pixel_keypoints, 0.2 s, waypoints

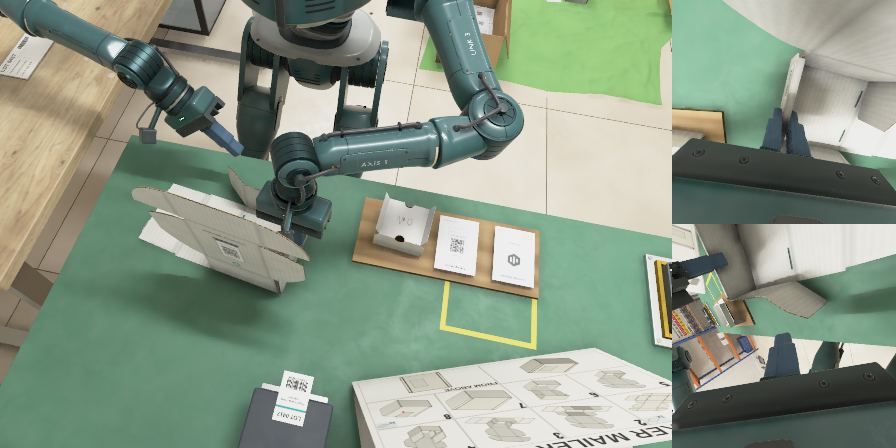R -187 -140 908, 64 57 51, -67 10 73, 0. L -73 33 850, -8 59 81, -94 -32 15, 8. Base. Camera 829, 3 -48 -88

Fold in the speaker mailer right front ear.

R352349537405410534398414537 L457462500451524500463530500
